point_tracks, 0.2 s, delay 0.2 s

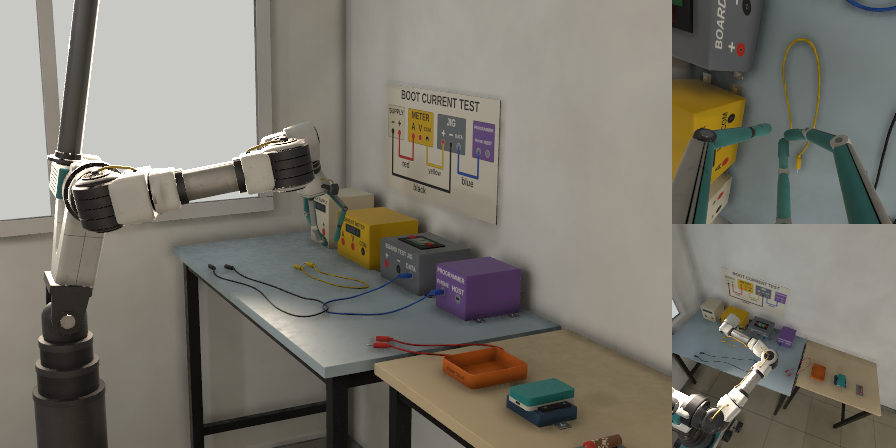R -26 43 2482, 19 86 47, -95 28 -13, 14, tips 0 -26 199, 6 3 200, -6 3 199. Base. Camera 695, 0 -97 -22
0: (315.5, 199.1, 2.425)
1: (331.1, 237.6, 2.484)
2: (318.7, 241.3, 2.479)
3: (0.000, -0.026, 0.199)
4: (0.006, 0.003, 0.200)
5: (-0.006, 0.003, 0.199)
base: (0.000, 0.000, 0.000)

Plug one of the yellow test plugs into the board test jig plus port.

0: (318.0, 201.0, 2.517)
1: (313.9, 240.7, 2.576)
2: (304.3, 242.1, 2.555)
3: (0.000, -0.027, 0.199)
4: (0.006, 0.003, 0.199)
5: (-0.006, 0.003, 0.200)
